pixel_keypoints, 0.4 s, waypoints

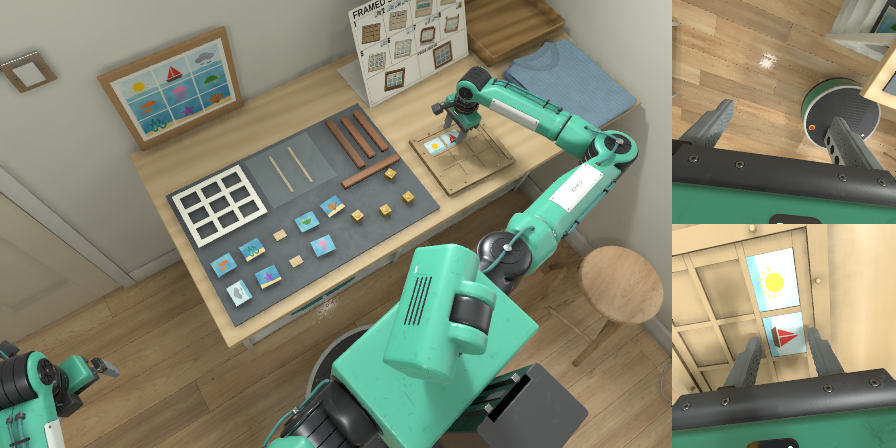R 357 -277 1405, -3 43 90, -49 -79 37, 53. L -466 315 854, -3 42 91, 74 -60 30, 110. Base. Camera 1188, 3 -42 -91

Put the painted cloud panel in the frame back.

R608337462606392463591361466 L215742500280716500217790500 B500500500
